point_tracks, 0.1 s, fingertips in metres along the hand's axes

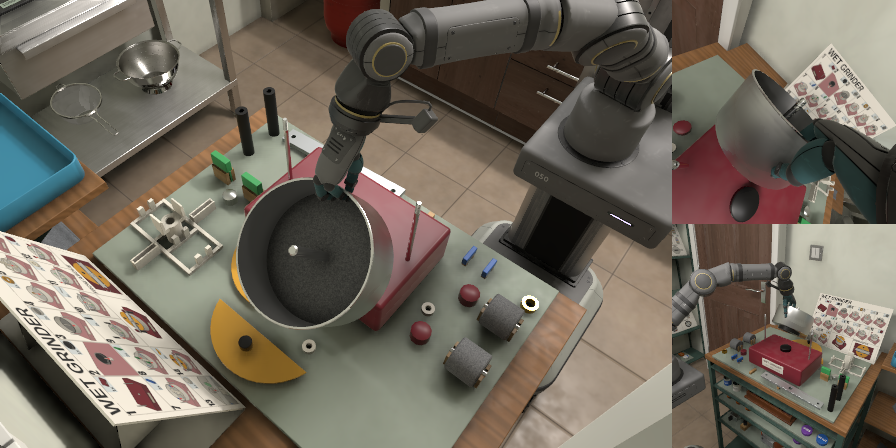R 15 -44 748, 18 41 89, -72 67 -16, 0, tips 9 32 104, 18 40 105, 2 45 105. Base. Camera 828, 0 -59 -81
0: (329.1, 145.1, 0.640)
1: (350.7, 186.9, 0.749)
2: (340.4, 196.4, 0.746)
3 thumb: (0.009, 0.032, 0.104)
4 index: (0.018, 0.040, 0.105)
5 middle: (0.002, 0.045, 0.105)
base: (0.000, 0.000, 0.000)

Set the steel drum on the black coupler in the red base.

0: (325.3, 103.6, 0.648)
1: (346.2, 152.5, 0.757)
2: (336.1, 161.7, 0.753)
3 thumb: (0.022, 0.074, 0.075)
4 index: (0.015, 0.016, 0.089)
5 middle: (0.005, 0.031, 0.097)
